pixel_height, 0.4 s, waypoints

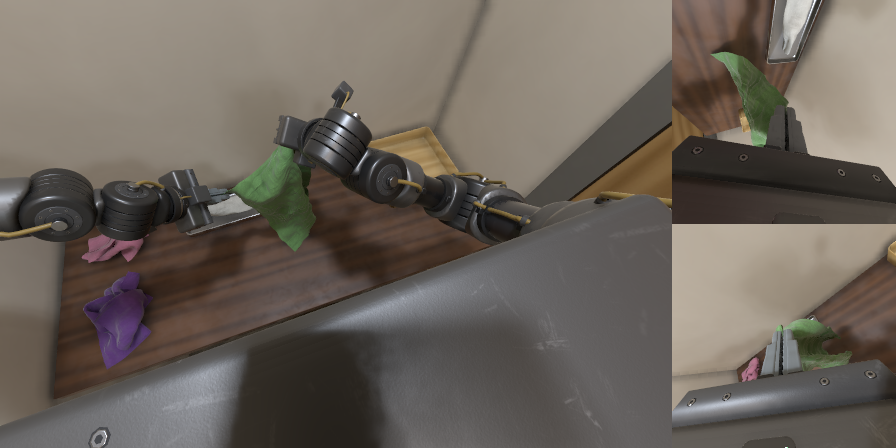R -82 439 421, -40 62 67, 87 49 7, 2. L -253 551 356, 36 72 60, -34 -50 80, 2. Base. Camera 818, 0 89 46, 100 0 0

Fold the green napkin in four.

R295138370484525521501 L211189288505493514501
